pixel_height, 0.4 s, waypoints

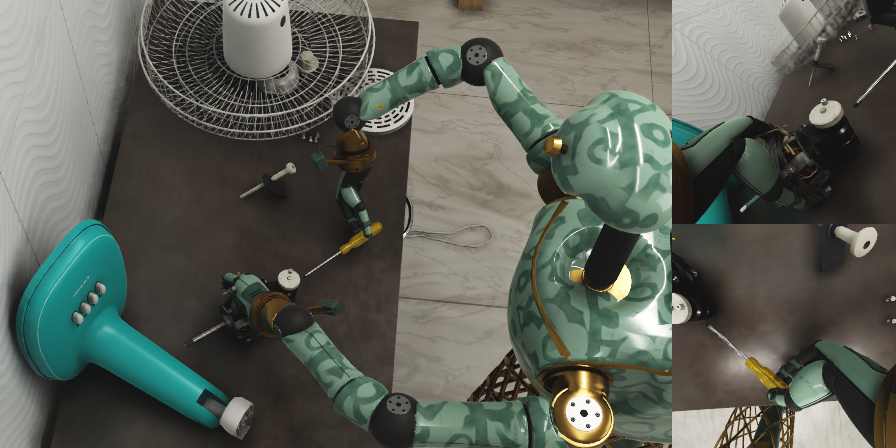R 92 1566 896, 38 42 -82, -28 90 33, 10, tips 13 27 104, 16 50 106, 4 50 105. L -88 1567 762, -12 99 12, 61 17 -78, 71, tips 4 1 103, 19 -84 106, 4 -81 105. Camera 1615, 3 86 50, 100 -3 0

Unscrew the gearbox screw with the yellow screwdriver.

R364226059500500500490t501517494i501486494m500496498 L250306044500501499485t511452490i498531502m500517499
